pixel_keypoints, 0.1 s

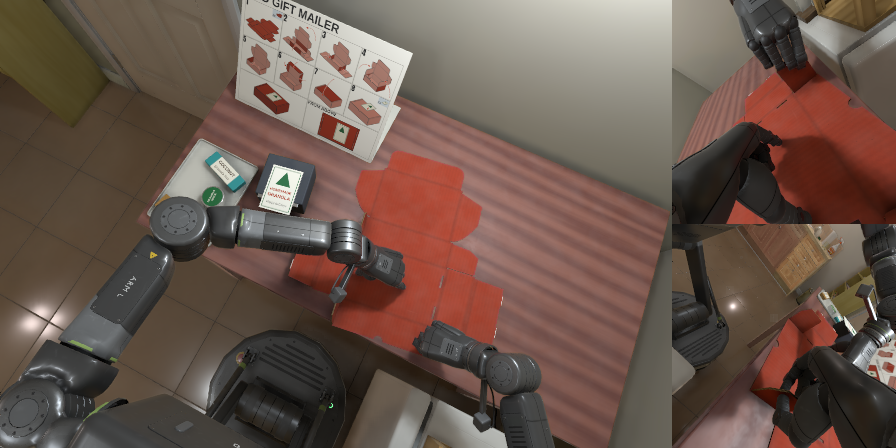R 211 267 898, 4 13 99, -95 -30 8, 0, tips 18 36 106, 20 50 107, 7 44 67, -10 41 58, -21 40 53. L 109 133 967, -1 27 96, -95 -31 7, 66, tips 17 9 123, 16 -102 125, 6 -43 74, -10 -40 66, -21 -39 60. Base. Camera 1870, 1 -29 -96

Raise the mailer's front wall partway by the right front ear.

R605691502598679501588672502t503523484i505480483m500500497r500500499l500501498 L543578488518584488555603487t499503500i500498499m500500500r500500500l501500500 B500500500
